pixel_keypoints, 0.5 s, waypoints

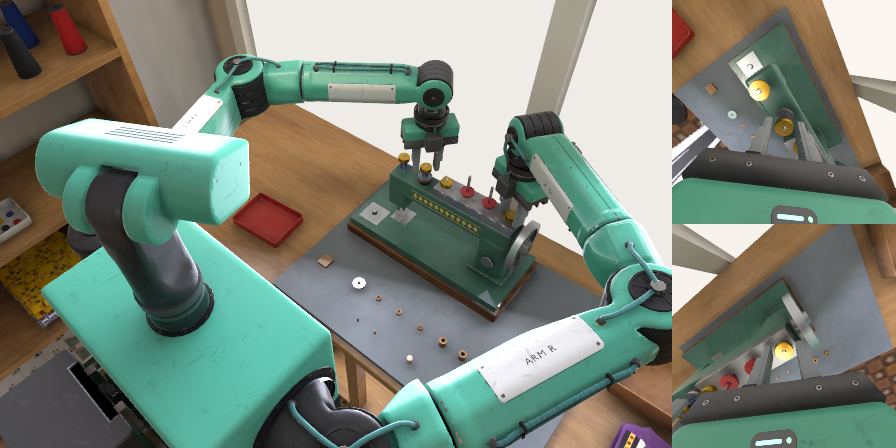R 354 -21 1052, 6 64 76, 41 68 -61, 34. L 198 -129 1143, 6 65 76, 99 -12 3, 34. Base. Camera 1068, -6 -64 -76

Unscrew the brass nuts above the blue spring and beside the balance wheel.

R685420500679471496666496503 L594347499596422485580401513 B500500500
